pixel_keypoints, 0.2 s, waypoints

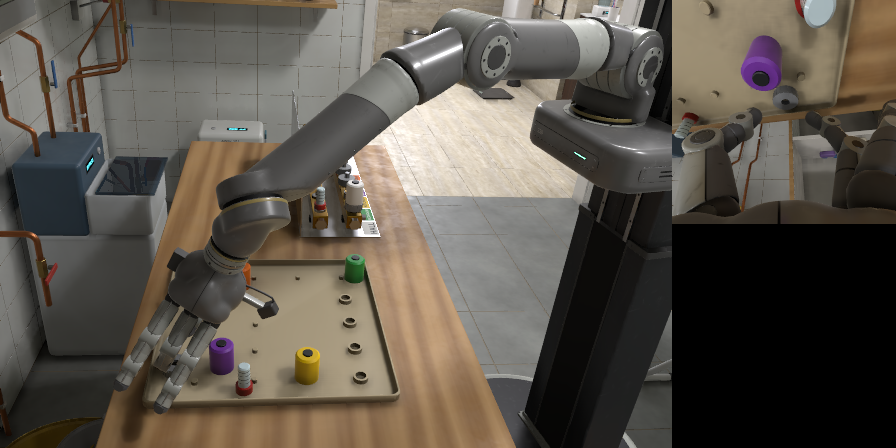R -239 179 944, -48 74 48, -20 45 -87, 60, tips 0 -42 176, 30 124 157, 0 40 178, -30 125 157. Base. Camera 677, 6 -88 -47

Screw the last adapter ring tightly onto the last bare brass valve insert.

R371602503352658504328709500t500500500i500500500m500500500r500500500 B500500500
